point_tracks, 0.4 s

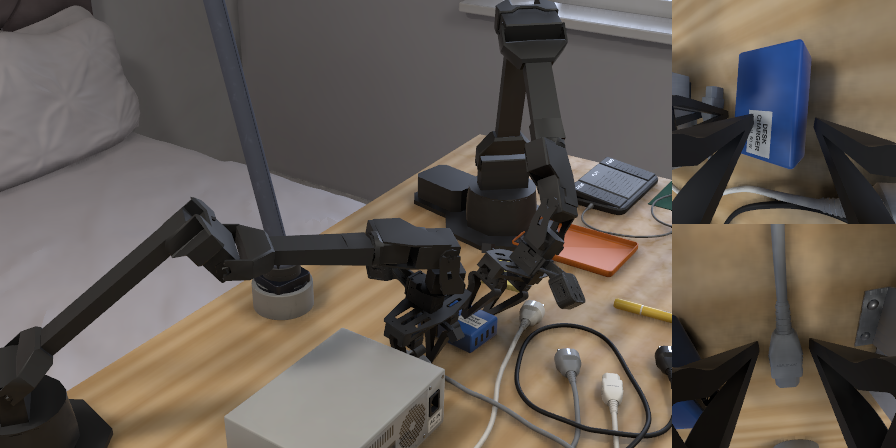R 120 200 1347, -12 83 55, -70 33 -64, 46. L 219 137 1418, -53 78 32, 62 10 78, 55. Camera 817, -3 -89 -46
0: (431.9, 295.6, 1.281)
1: (431.6, 350.6, 1.368)
2: (403.0, 369.6, 1.326)
10: (524.1, 251.8, 1.380)
11: (489.2, 312.8, 1.448)
12: (465.0, 311.6, 1.389)

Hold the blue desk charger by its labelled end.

0: (428.6, 295.4, 1.281)
1: (429.4, 351.8, 1.365)
2: (403.1, 369.5, 1.327)
10: (523.4, 251.8, 1.380)
11: (487.6, 313.1, 1.444)
12: (465.4, 311.6, 1.390)
